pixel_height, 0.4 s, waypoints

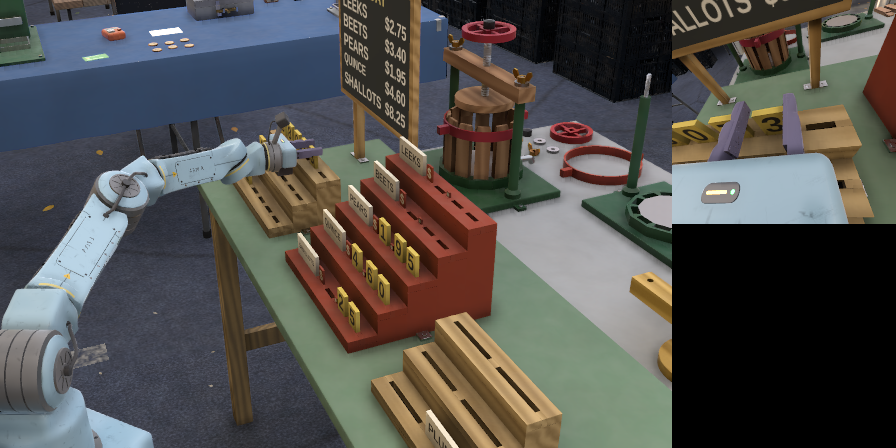R -65 740 1688, 93 6 37, 37 0 -93, 40. Base. Camera 893, -1 48 88, 100 3 0

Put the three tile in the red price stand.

R315150153500500501460 B500500500
